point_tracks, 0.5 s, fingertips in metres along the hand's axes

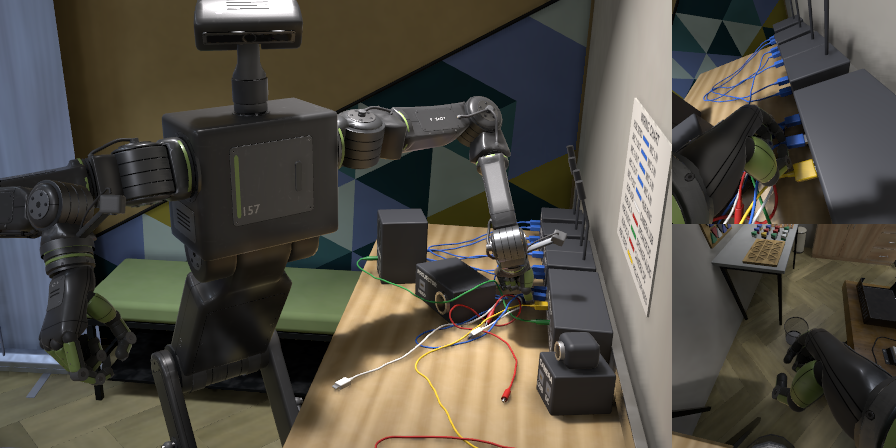R -269 182 965, 55 78 29, -33 53 -78, 8, tips 18 31 106, 18 64 108, 6 44 74, -10 40 66, -21 39 60. L 433 171 1734, 32 89 33, -5 36 -93, 0, tips 16 -40 105, 19 -54 108, 6 -45 63, -10 -43 56, -22 -42 51. Base. Camera 794, 0 -94 -35
0: (54.6, 296.3, 0.930)
1: (124.2, 361.6, 0.976)
2: (111.8, 376.8, 0.954)
3 thumb: (0.018, 0.031, 0.106)
4 index: (0.018, 0.064, 0.108)
5 middle: (0.006, 0.044, 0.074)
6 ring: (-0.010, 0.040, 0.066)
7 little: (-0.021, 0.039, 0.060)
10: (515.6, 252.4, 1.694)
11: (529.6, 301.5, 1.725)
12: (528.0, 297.4, 1.743)
13 thumb: (0.016, -0.040, 0.105)
14 index: (0.019, -0.054, 0.108)
15 middle: (0.006, -0.045, 0.063)
16 ring: (-0.010, -0.043, 0.056)
17 little: (-0.022, -0.042, 0.051)
base: (0.000, 0.000, 0.000)

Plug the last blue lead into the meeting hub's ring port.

0: (55.7, 296.9, 0.929)
1: (125.1, 362.2, 0.975)
2: (112.8, 377.4, 0.953)
4 index: (0.018, 0.063, 0.108)
7 little: (-0.021, 0.039, 0.059)
10: (521.7, 253.2, 1.686)
11: (536.4, 302.5, 1.716)
12: (534.7, 298.4, 1.734)
13 thumb: (0.021, -0.059, 0.092)
14 index: (0.024, -0.033, 0.092)
16 ring: (-0.011, -0.044, 0.055)
